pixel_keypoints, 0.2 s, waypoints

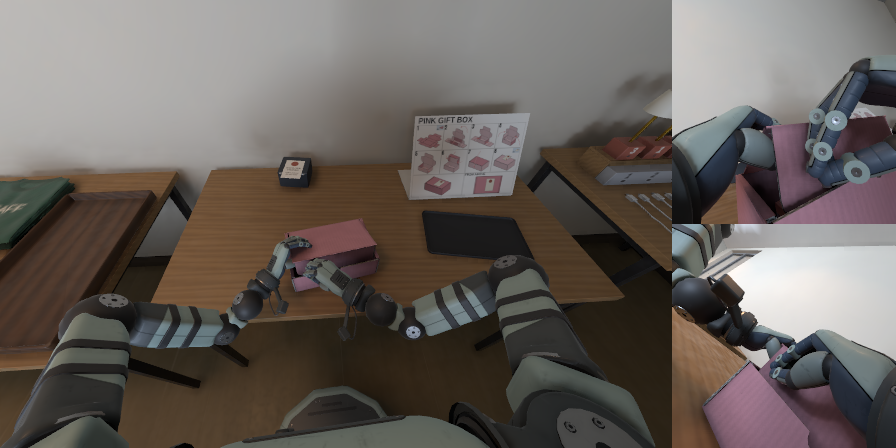R -72 129 612, -68 3 73, -48 -78 -41, 0, tips 12 34 104, 18 42 105, 3 41 105, -9 37 99. L -76 67 645, 79 -20 58, 10 98 19, 4, tips 10 -30 104, 17 -46 104, 7 -48 105, -10 -52 102. Base. Camera 1454, 0 -65 -76

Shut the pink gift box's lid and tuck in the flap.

R506585484476580488470569483t500503499i500497499m500499499r499507503 L430559507473544505472537508t509471486i499515493m497516491r501507497 B500500500
